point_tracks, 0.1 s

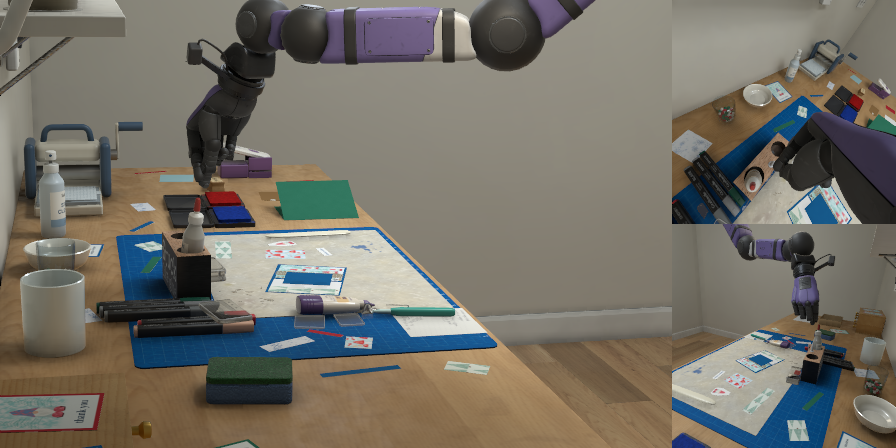R -191 -64 1566, -13 99 -9, -50 2 87, 0, tips 9 46 120, 20 40 115, 7 35 74, -9 31 76, -18 32 69. Camera 1240, 2 -97 -25
0: (210.2, 93.3, 1.577)
1: (201.4, 176.8, 1.557)
2: (195.8, 177.6, 1.574)
3: (0.009, 0.046, 0.120)
4: (0.020, 0.040, 0.115)
5: (0.007, 0.035, 0.074)
6: (-0.009, 0.031, 0.076)
7: (-0.018, 0.032, 0.069)

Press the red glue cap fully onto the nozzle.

0: (216.4, 82.6, 1.555)
1: (206.3, 168.7, 1.553)
2: (199.9, 167.3, 1.570)
3: (0.015, 0.032, 0.122)
4: (0.017, 0.063, 0.122)
5: (0.007, 0.035, 0.084)
6: (-0.009, 0.032, 0.077)
7: (-0.017, 0.033, 0.070)
